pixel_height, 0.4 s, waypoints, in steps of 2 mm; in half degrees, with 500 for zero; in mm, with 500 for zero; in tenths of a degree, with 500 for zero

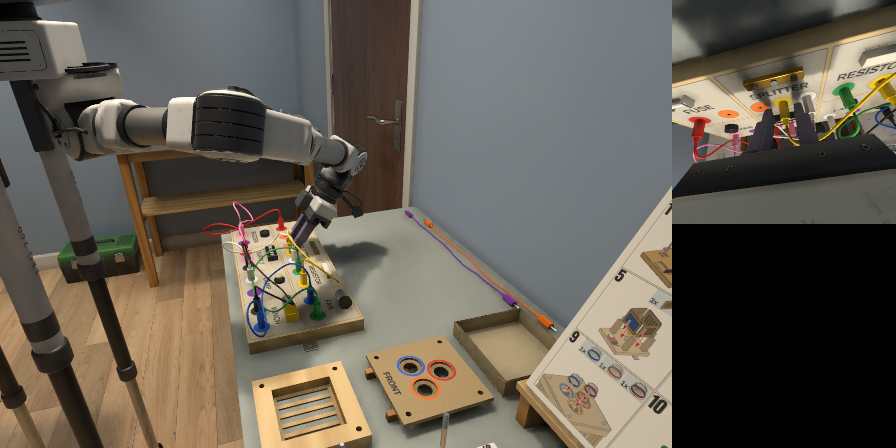R -105 434 833, -56 81 -18, 29 -1 -96, 28. Base. Camera 1285, -1 43 90, 100 3 0

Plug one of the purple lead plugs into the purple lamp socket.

R314183488513474471500
